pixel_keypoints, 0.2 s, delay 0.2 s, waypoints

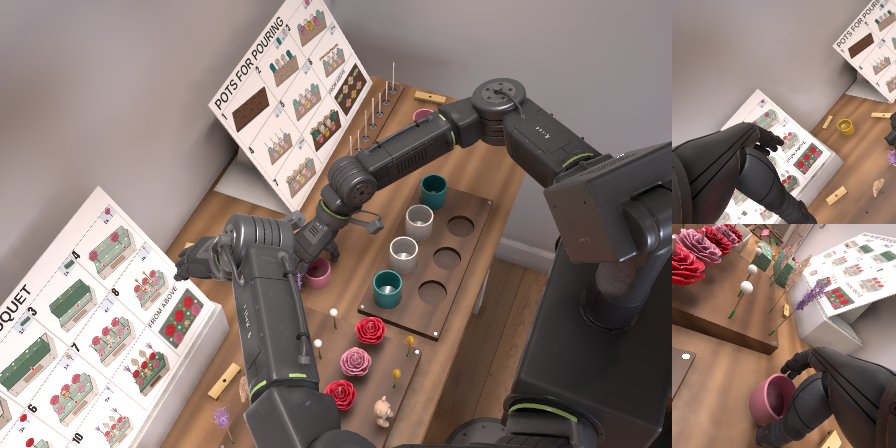R -36 85 1376, 4 59 81, -81 50 -32, 67, tips 12 -1 104, 20 79 105, 5 79 106, -8 33 56, -18 33 50. L -157 78 1018, 4 59 80, 83 43 -36, 81, tips 13 10 103, 18 -89 104, 3 -90 105, -11 -90 102, -24 -88 86. Base. Camera 1993, -4 -59 -81

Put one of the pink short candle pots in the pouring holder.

R476513503497553502464584504t500509500i500491500m500492500r500500500l500500500 L372507500 B500500500
